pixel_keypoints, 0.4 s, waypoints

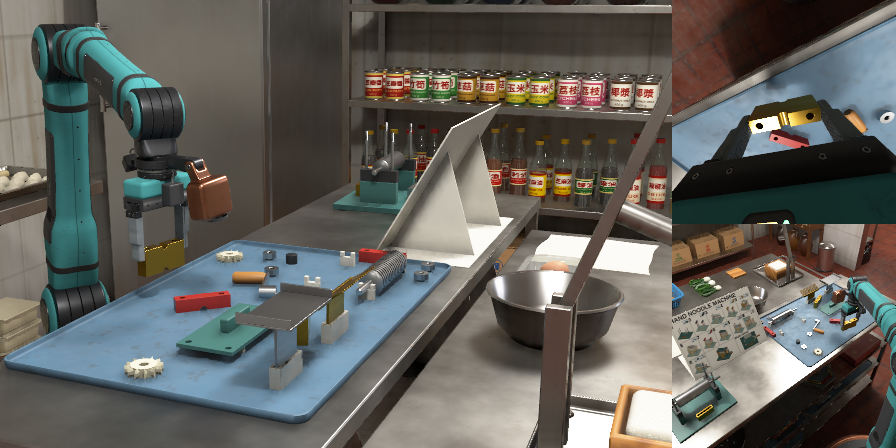R -295 38 1500, 0 97 24, 56 -20 80, 90. Base. Camera 495, 0 -97 -25

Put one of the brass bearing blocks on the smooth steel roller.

R389366589384472588399454588 B500500500
